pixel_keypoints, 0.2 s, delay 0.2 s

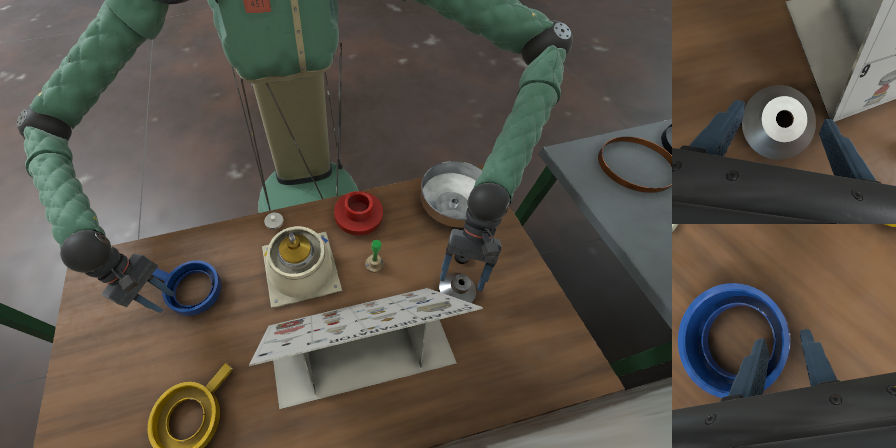R -425 187 879, 45 62 64, -39 78 -49, 35. L 312 139 889, -14 90 41, -95 -24 19, 80. Camera 895, -4 -54 -84

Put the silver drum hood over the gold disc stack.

R287573500334597500320627500 L637522504603578504644594504
